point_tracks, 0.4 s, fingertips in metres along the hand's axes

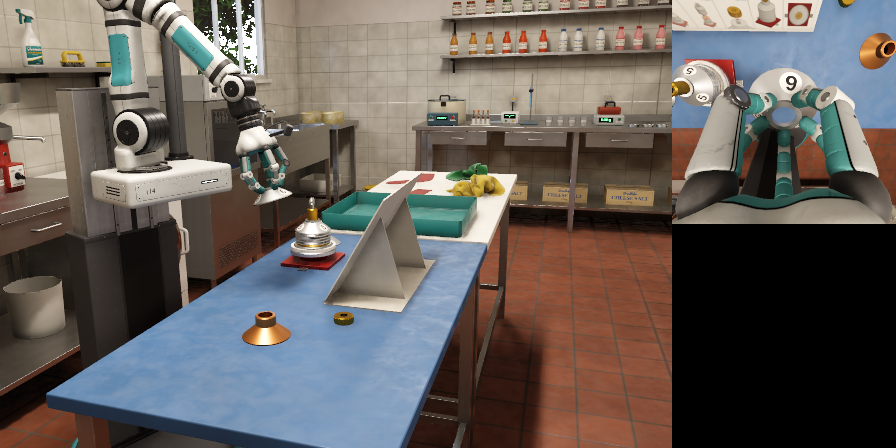R -171 -98 1565, 29 95 13, -92 31 -23, 40, tips 0 -27 146, 27 -9 146, 17 23 146, -16 23 146, -27 -9 146. Base. Camera 543, -2 -97 -24
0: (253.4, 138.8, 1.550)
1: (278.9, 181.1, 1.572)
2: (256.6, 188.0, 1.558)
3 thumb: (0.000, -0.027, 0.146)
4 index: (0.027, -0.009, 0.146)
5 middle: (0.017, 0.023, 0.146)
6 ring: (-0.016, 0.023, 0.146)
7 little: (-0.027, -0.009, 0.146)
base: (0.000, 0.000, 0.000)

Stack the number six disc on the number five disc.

0: (277.5, 135.2, 1.645)
1: (298.3, 175.0, 1.683)
2: (284.6, 180.5, 1.661)
3 thumb: (0.000, -0.025, 0.145)
4 index: (0.022, -0.008, 0.144)
5 middle: (0.014, 0.019, 0.144)
6 ring: (-0.014, 0.019, 0.145)
7 little: (-0.021, -0.008, 0.144)
